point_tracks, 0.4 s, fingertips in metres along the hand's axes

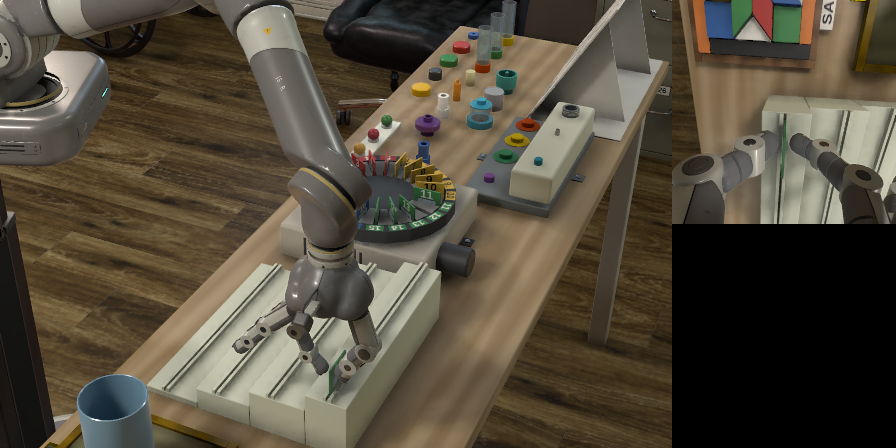R -6 191 1465, 1 84 54, -91 -22 36, 10, tips 0 -18 176, 30 124 157, 0 16 178, -30 122 160. Base. Camera 1104, 0 -84 -54
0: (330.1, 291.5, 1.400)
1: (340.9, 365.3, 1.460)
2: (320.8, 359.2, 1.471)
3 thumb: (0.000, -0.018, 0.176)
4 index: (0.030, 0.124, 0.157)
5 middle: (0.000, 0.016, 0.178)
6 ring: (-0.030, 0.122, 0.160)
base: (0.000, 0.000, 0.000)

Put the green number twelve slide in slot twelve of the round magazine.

0: (330.1, 293.4, 1.402)
1: (337.5, 366.1, 1.463)
2: (324.3, 362.1, 1.470)
3 thumb: (0.000, -0.011, 0.176)
5 middle: (0.000, 0.007, 0.177)
6 ring: (-0.030, 0.125, 0.156)
